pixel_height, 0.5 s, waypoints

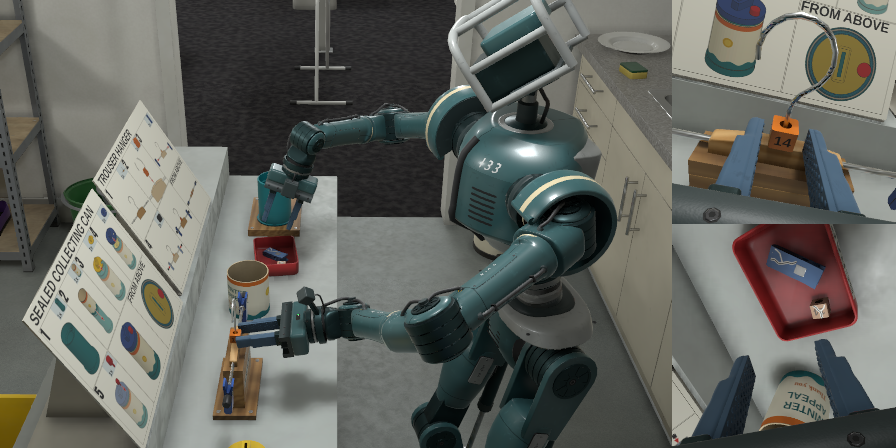R -126 969 1721, -33 94 -9, 94 33 -7, 48. L -164 971 1288, -99 16 0, 0 0 100, 32. Base. Camera 1104, 0 49 87, 100 -1 0

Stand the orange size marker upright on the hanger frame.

R277219135 L283334144500500500516 B500500500
